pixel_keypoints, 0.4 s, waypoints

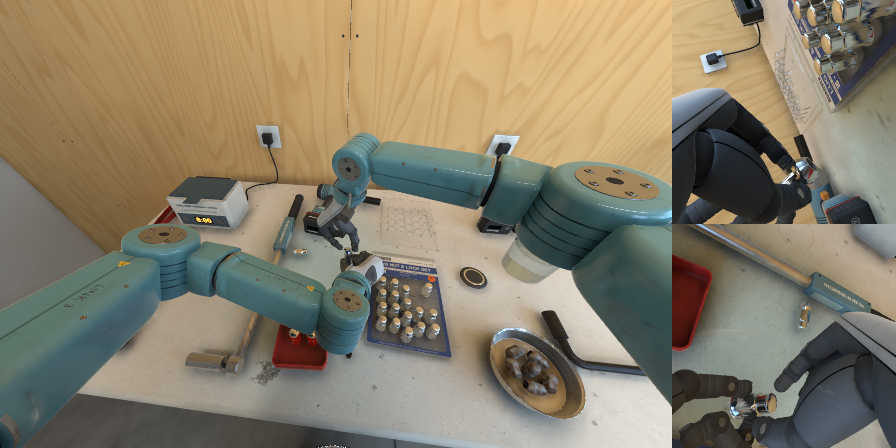R 24 52 524, 39 77 50, -78 -1 63, 16, tips 15 25 124, 15 68 125, 7 44 74. L 33 84 529, -37 -17 91, -90 29 -31, 5, tips 16 -33 124, 16 -62 125, 7 -45 63. Base. Head 6 43. Camera 533, 0 -73 -68

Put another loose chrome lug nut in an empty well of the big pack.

R489473506514535510505534500t500505500i500493500m500500500 L540581499509553501517550497t502484495i503516494m500500500 B500499500 E504500
